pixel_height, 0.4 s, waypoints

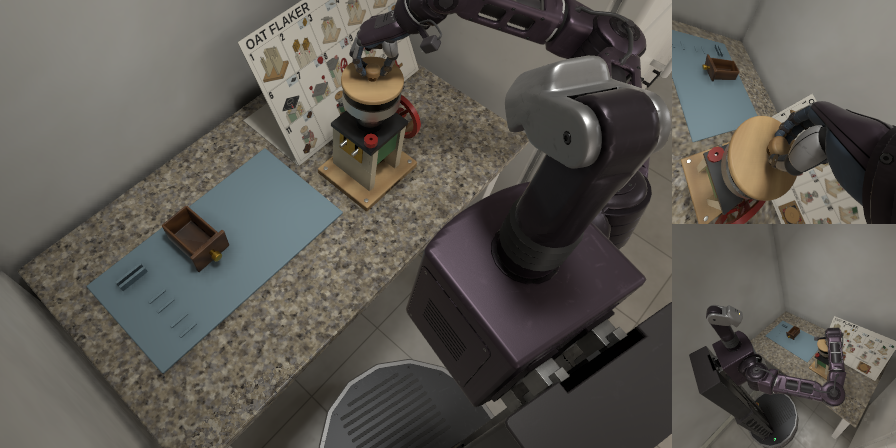R 68 694 716, -1 100 1, -98 -1 22, 20, tips 12 23 104, 21 56 105, 5 55 105, -8 36 47, -18 35 43. Base. Camera 1001, 0 87 50, 100 0 0

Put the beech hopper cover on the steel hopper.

R373070297501503499485t501516495i499492498m500492497r500501500l501499501
